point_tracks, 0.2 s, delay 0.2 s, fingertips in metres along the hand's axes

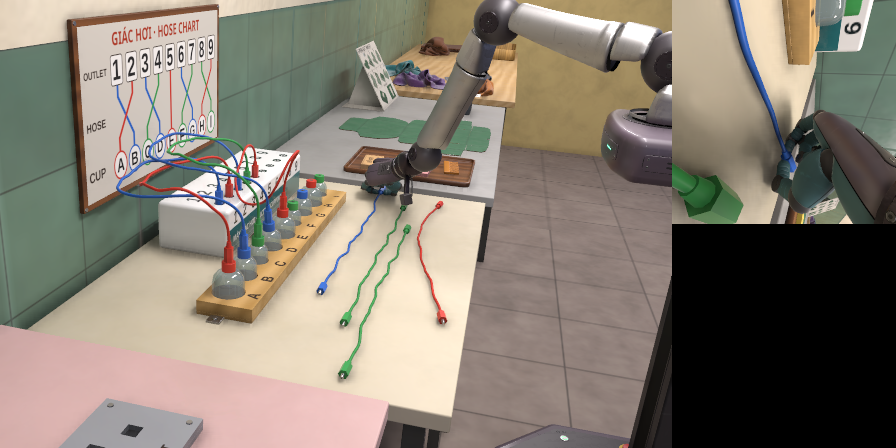R 120 -80 1837, 13 40 91, -97 -15 20, 1, tips 18 35 105, 19 58 106, 7 44 67, -10 40 59, -21 40 54. Base. Camera 566, 6 -93 -35
0: (377.5, 171.1, 1.728)
1: (384.6, 192.9, 1.835)
2: (376.8, 191.8, 1.840)
3 thumb: (0.018, 0.035, 0.105)
4 index: (0.019, 0.058, 0.106)
5 middle: (0.007, 0.044, 0.067)
6 ring: (-0.010, 0.040, 0.059)
7 little: (-0.021, 0.040, 0.054)
base: (0.000, 0.000, 0.000)

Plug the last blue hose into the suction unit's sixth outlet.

0: (379.3, 161.3, 1.720)
1: (386.5, 183.8, 1.827)
2: (379.0, 182.8, 1.831)
3 thumb: (0.019, 0.048, 0.098)
4 index: (0.022, 0.043, 0.098)
5 middle: (0.007, 0.044, 0.063)
6 ring: (-0.010, 0.041, 0.057)
7 little: (-0.021, 0.041, 0.052)
